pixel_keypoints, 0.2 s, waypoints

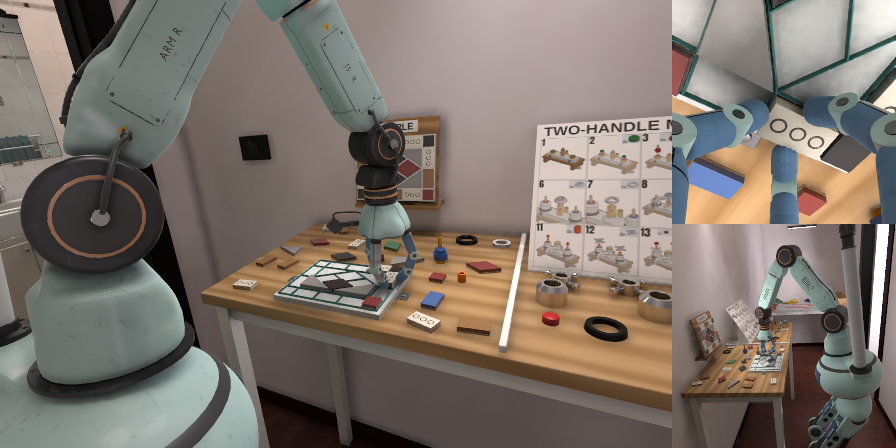R 99 101 702, 12 95 30, 48 -32 81, 27, tips 0 -19 146, 19 11 147, -19 11 146. Base. Camera 348, -11 -95 -30

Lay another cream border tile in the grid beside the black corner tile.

R545488500545587497556569503t500497500i503501500m497501500
